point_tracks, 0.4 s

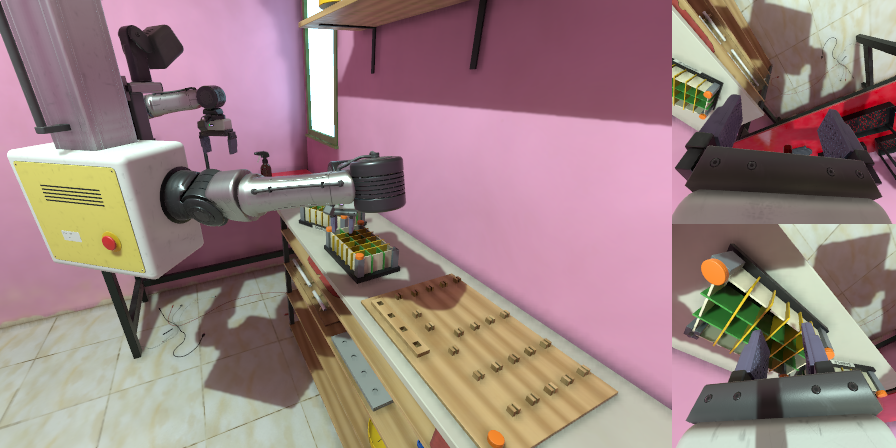R 22 10 987, 2 91 41, -98 -7 21, 42. L -413 -265 1125, 1 91 41, -97 -10 23, 94. Base. Camera 557, -1 -91 -41
0: (341.5, 189.5, 0.938)
1: (351.8, 226.9, 0.981)
2: (332.4, 225.4, 0.994)
10: (213.3, 112.9, 1.075)
11: (205.1, 147.8, 1.138)
12: (233.3, 149.1, 1.111)
base: (0.000, 0.000, 0.000)

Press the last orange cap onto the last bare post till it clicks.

0: (357.4, 200.6, 0.850)
1: (367.9, 241.0, 0.894)
2: (346.2, 239.4, 0.905)
10: (213.3, 112.9, 1.075)
11: (205.0, 147.8, 1.138)
12: (233.2, 149.1, 1.112)
